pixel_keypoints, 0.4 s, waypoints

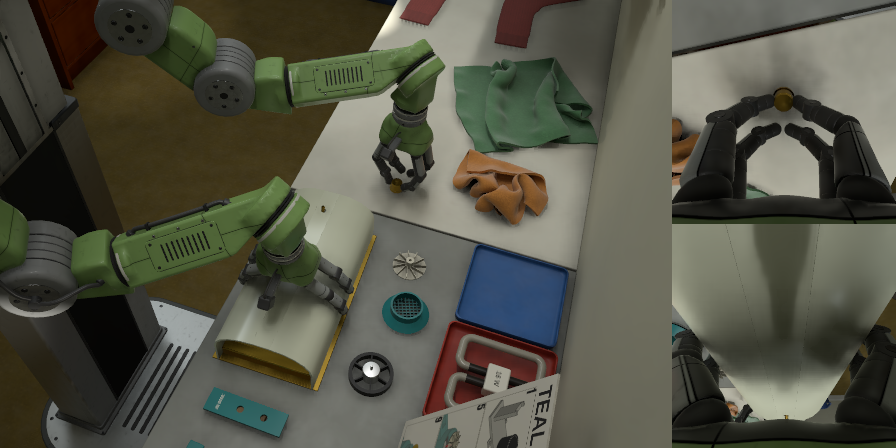R -64 99 1058, 6 45 89, -95 -26 20, 126, tips 18 -85 139, 18 84 139, -18 82 141, -18 -83 140. L 125 -92 1244, -1 64 77, -85 -42 33, 16, tips 18 15 146, 18 -17 146, -18 -10 143, -18 9 143. Base. Camera 1704, 2 -64 -77

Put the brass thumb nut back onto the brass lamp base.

R450546501t500526508i500457510m500430505r500576503 L572352434560424437570429442t500490497i500514495m500506498r500495498 B500500500
